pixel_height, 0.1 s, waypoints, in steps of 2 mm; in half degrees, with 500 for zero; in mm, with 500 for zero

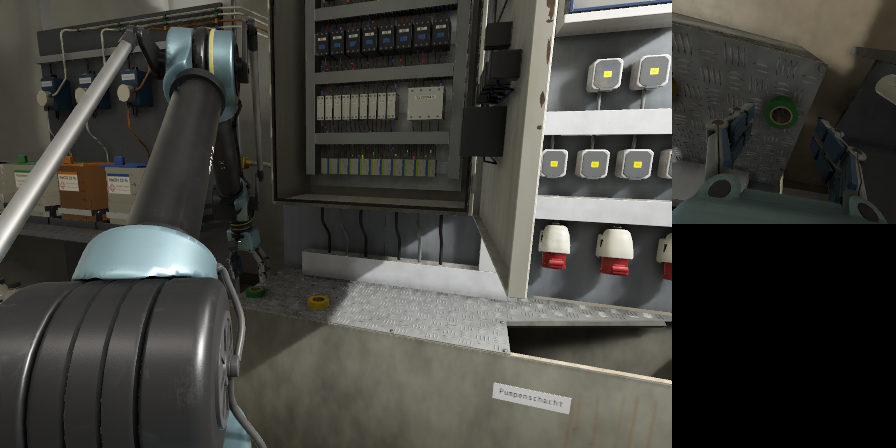R -267 378 1150, 9 97 22, -93 0 36, 88. Camera 973, 0 18 98, 100 -1 0

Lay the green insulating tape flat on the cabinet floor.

R253285276
